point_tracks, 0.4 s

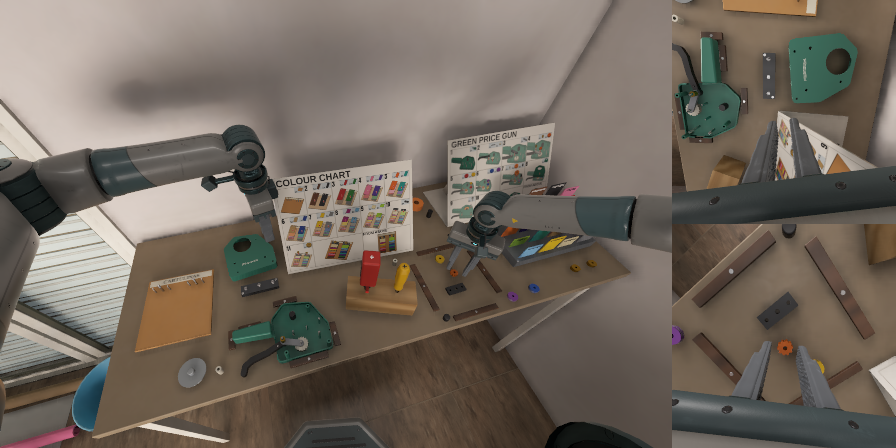R 373 135 851, 0 65 76, -87 -37 33, 36. L -180 24 731, 0 66 76, -44 -68 59, 18. Base. Camera 768, 0 -65 -76
0: (471.2, 243.6, 0.760)
1: (466.2, 271.0, 0.842)
2: (447.6, 263.1, 0.860)
10: (257.1, 199.3, 0.640)
11: (264.7, 227.2, 0.742)
12: (268.9, 237.2, 0.719)
base: (0.000, 0.000, 0.000)

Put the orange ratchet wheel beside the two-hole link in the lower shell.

0: (469.2, 245.6, 0.768)
1: (464.5, 272.5, 0.849)
2: (446.1, 264.7, 0.868)
